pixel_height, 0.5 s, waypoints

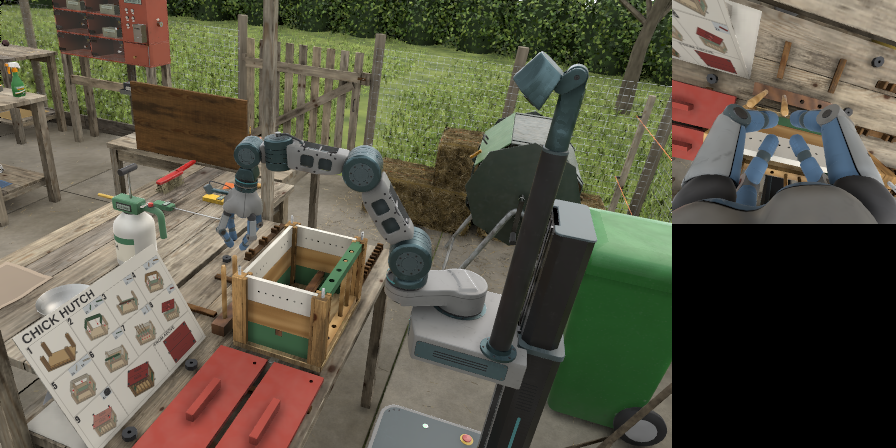R -217 690 1219, -13 99 1, 75 9 65, 29, tips 0 -24 157, 24 0 158, 0 24 158, -24 0 158. Base. Camera 950, 4 45 89, 100 -8 0

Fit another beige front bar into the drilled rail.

R234254211500500500501t500500500i500500500m500500500r499500500 B500500500
